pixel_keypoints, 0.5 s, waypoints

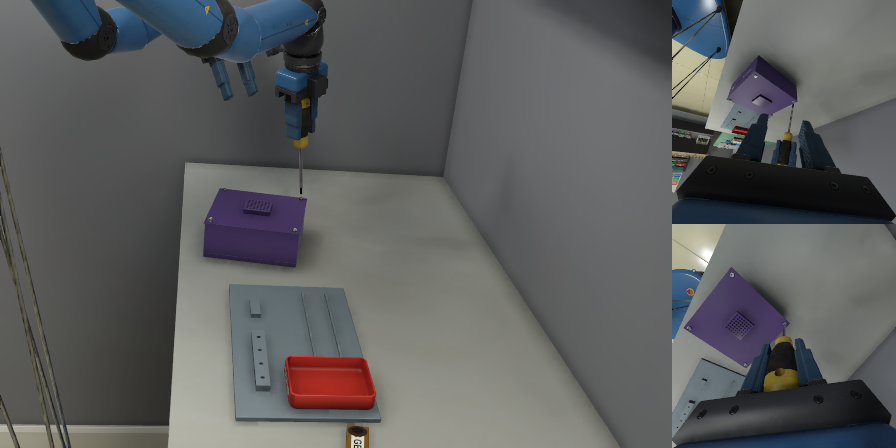R -66 -179 1681, -4 85 53, 61 -39 68, 31. L -192 -265 1782, 31 95 -7, 82 -23 52, 44. Base. Camera 735, 11 -91 -40

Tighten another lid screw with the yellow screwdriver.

R466268498466361504462355492 L385216500 B500500500
